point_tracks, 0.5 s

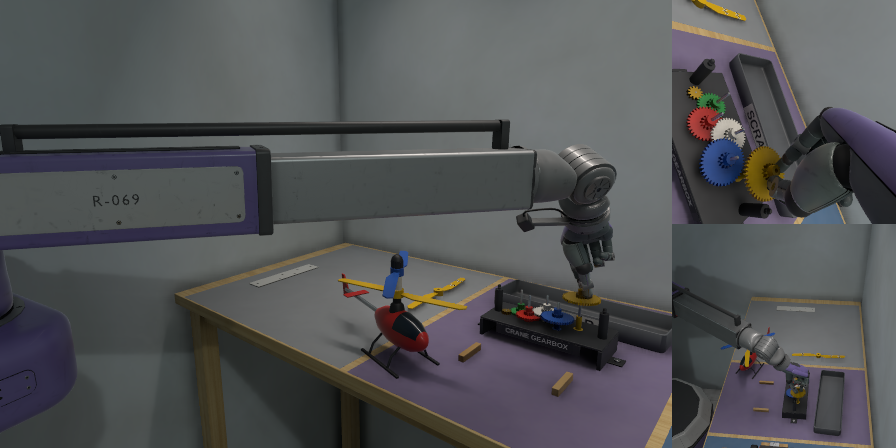R 415 106 801, 27 96 10, 30 -18 94, 0, tips 16 38 122, 16 58 121, 7 34 78, -8 29 70, -17 30 62. Base. Camera 399, -3 -98 -22
0: (569.2, 217.7, 0.790)
1: (586.1, 289.1, 0.792)
2: (583.9, 285.4, 0.811)
3: (0.016, 0.038, 0.122)
4: (0.016, 0.058, 0.121)
5: (0.007, 0.034, 0.078)
6: (-0.008, 0.029, 0.070)
7: (-0.017, 0.030, 0.062)
base: (0.000, 0.000, 0.000)

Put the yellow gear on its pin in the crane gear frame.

0: (568.4, 227.2, 0.793)
1: (585.3, 298.2, 0.795)
2: (583.1, 294.3, 0.814)
3: (0.016, 0.043, 0.120)
4: (0.016, 0.055, 0.120)
6: (-0.008, 0.029, 0.069)
7: (-0.016, 0.031, 0.063)
